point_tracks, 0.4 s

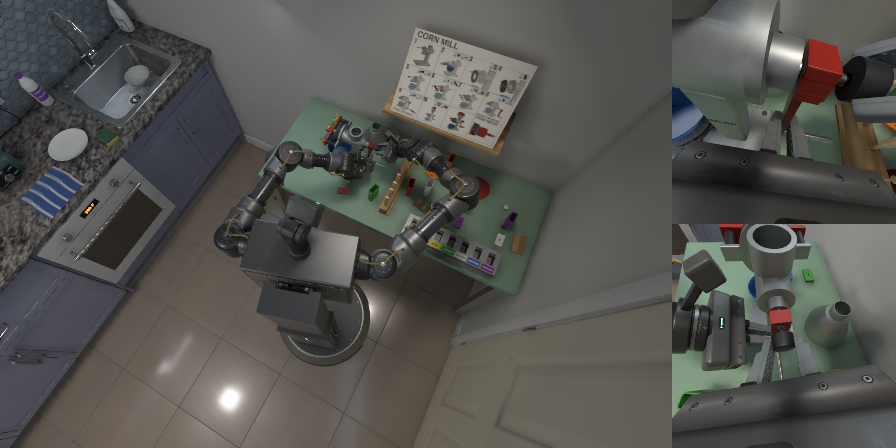R 195 -334 1554, -51 -18 84, 45 -89 8, 29. L 158 -319 1640, 42 -46 78, 88 42 -22, 9. Base. Camera 1489, -5 -38 -92
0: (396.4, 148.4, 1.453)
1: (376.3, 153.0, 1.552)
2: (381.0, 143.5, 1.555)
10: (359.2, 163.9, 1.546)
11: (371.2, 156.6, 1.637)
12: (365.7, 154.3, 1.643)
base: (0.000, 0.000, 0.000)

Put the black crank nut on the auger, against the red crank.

0: (396.0, 148.7, 1.454)
1: (377.3, 150.5, 1.554)
2: (379.2, 146.6, 1.556)
10: (358.9, 163.9, 1.546)
11: (370.8, 156.4, 1.636)
12: (365.8, 154.4, 1.642)
